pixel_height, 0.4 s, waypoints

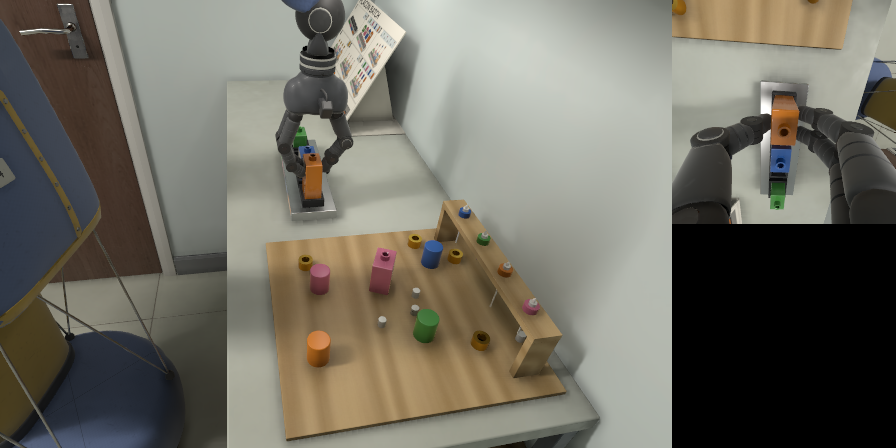R -22 426 723, -3 100 0, -98 -3 -19, 26, tips 0 -25 176, 15 24 178, -15 24 178. Base. Camera 531, 3 62 78, 100 -5 0

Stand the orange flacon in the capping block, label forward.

R311167094500500500485t500517494i500487496m500488496 B500500500
